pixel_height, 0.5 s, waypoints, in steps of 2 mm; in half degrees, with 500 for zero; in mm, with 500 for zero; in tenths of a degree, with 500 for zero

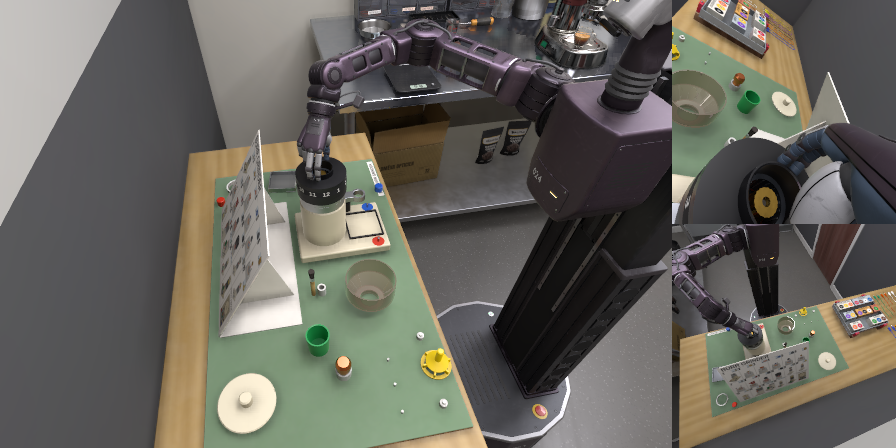R -49 605 755, 1 100 1, -33 1 -94, 62, tips 13 2 105, 20 76 105, 5 76 105, -8 34 55, -18 33 49. Base. Camera 1665, -2 73 69, 100 2 0

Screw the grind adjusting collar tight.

R320166530499473500501t501500500i500500500m500500499r500500500l501500499 B500500500
